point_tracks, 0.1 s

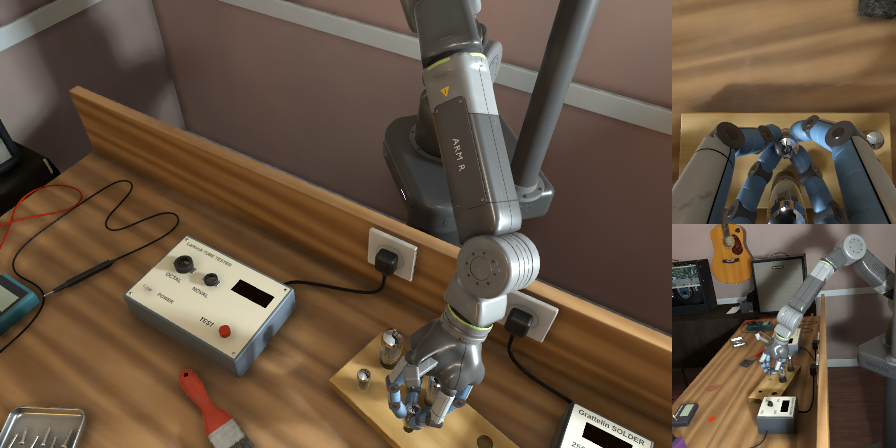R 109 257 739, -32 84 44, -4 -48 88, 15, tips 0 -15 146, 19 0 146, 1 17 147, -13 0 146. Camera 794, -1 -68 -74
0: (450.7, 345.9, 0.686)
1: (416.9, 420.7, 0.724)
2: (412.4, 400.6, 0.755)
3: (0.000, -0.015, 0.146)
4: (0.019, 0.000, 0.146)
5: (0.001, 0.017, 0.147)
6: (-0.013, 0.000, 0.146)

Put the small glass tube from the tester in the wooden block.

0: (448.8, 352.5, 0.699)
1: (414.7, 421.4, 0.743)
2: (412.2, 409.9, 0.761)
3: (0.002, -0.001, 0.138)
4: (-0.004, 0.000, 0.133)
5: (0.002, -0.006, 0.134)
6: (0.005, 0.001, 0.136)
